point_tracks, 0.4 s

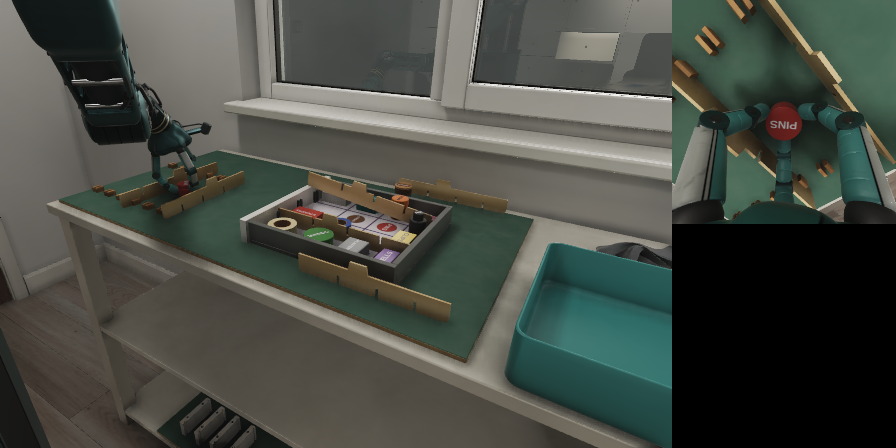R -374 -99 1052, 18 86 48, -19 51 -84, 39, tips 0 -28 152, 24 14 152, -24 14 152. Base. Camera 407, 1 -90 -43
0: (167.0, 137.2, 0.994)
1: (190.6, 178.2, 1.077)
2: (179.0, 188.4, 1.028)
3: (0.000, -0.028, 0.152)
4: (0.024, 0.014, 0.152)
5: (-0.024, 0.014, 0.152)
base: (0.000, 0.000, 0.000)

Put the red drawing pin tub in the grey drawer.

0: (165.3, 125.1, 0.981)
1: (187.8, 168.8, 1.057)
2: (178.9, 176.1, 1.021)
3: (0.000, -0.024, 0.151)
4: (0.018, 0.010, 0.150)
5: (-0.018, 0.011, 0.150)
